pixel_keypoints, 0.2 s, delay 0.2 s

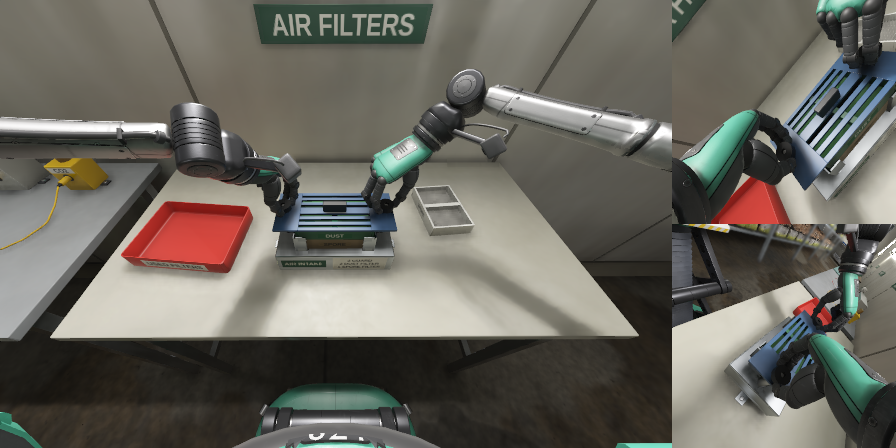R 107 -41 468, 0 65 76, -96 21 -18, 23, tips 14 28 124, 23 66 125, 6 66 124, -10 43 56, -22 42 51. L -108 -39 466, 1 65 76, -33 72 -61, 22, tips 16 -29 124, 24 -64 124, 6 -67 124, -10 -43 56, -22 -41 51. Base. Head 0 41. Camera 1273, 0 -65 -76

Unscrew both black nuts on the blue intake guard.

R561394497551464507547476487t502522493i498489497m500491497r500500500l501499501 L434395506450476518444464495t500482495i498505499m500509497r500500500l501501501 B500500500
